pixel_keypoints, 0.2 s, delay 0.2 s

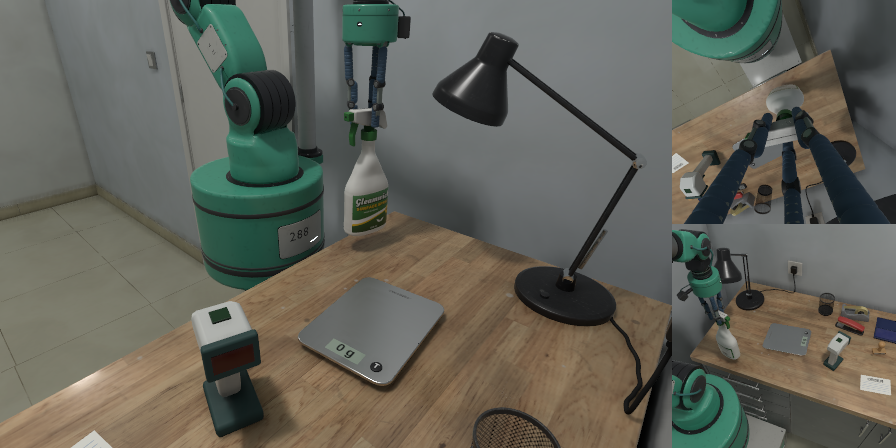R 62 -213 808, 0 89 46, 43 -42 80, 36. Camera 466, 0 -89 -45

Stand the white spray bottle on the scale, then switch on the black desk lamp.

R540240371532353384541347374
